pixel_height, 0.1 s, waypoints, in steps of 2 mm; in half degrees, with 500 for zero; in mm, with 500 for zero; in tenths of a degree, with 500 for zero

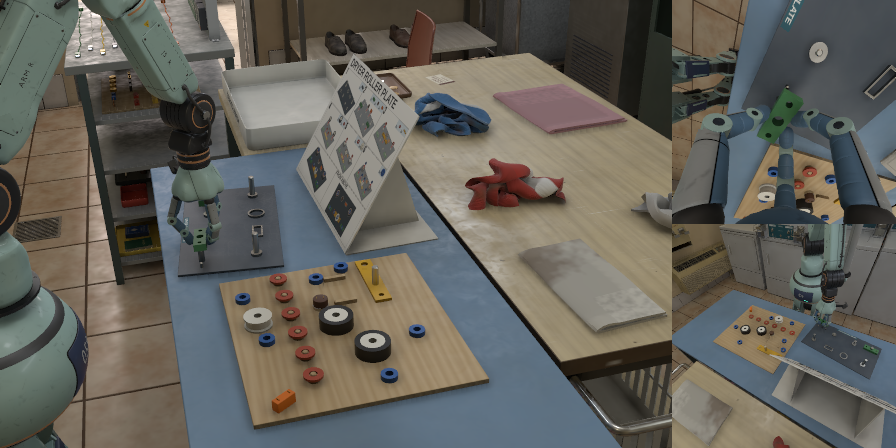R -282 762 1409, 0 100 0, 99 0 12, 21, tips 0 -26 147, 12 10 144, -11 9 144. Base. Camera 1685, -2 47 88, 100 4 0

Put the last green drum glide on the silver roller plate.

R204238457500499501486t500510496i496495497m504494497 B500500500
